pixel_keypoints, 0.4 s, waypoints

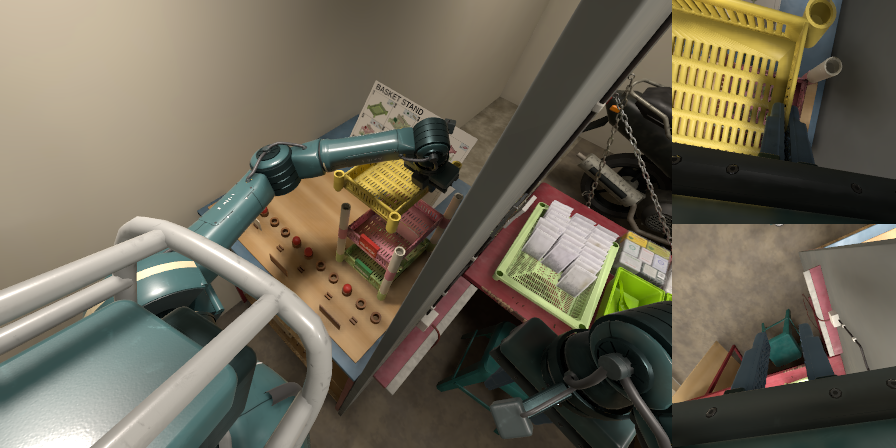R 210 208 388, -6 58 81, -59 -68 44, 32. L 228 -92 775, 26 30 92, 70 60 -39, 3. Base. Camera 897, 5 -58 -82

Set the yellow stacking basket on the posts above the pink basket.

R737727500 L604433470604467476600462473 B500500500
